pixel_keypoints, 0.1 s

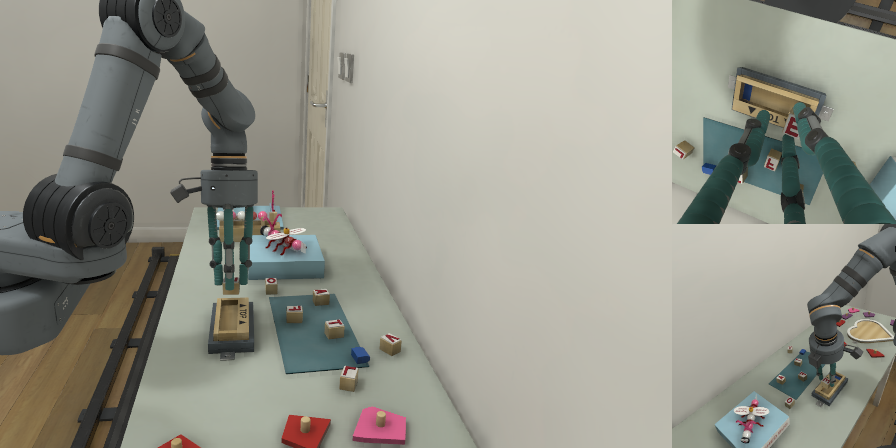R -193 100 972, -1 99 12, -92 -6 38, 36. Camera 508, 5 -95 -32

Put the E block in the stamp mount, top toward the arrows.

R394483500406582501383578499
